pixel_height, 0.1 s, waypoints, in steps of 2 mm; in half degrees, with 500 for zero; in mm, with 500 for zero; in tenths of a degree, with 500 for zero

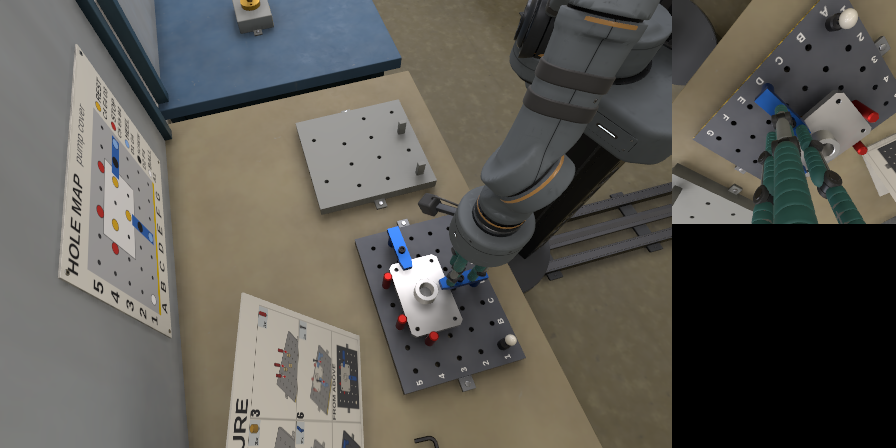R 191 662 256, -1 100 0, 23 0 -97, 29. Base. Camera 1606, -4 88 47, 100 4 0

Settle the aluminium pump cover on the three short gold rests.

R460270473500501500500 B500500500
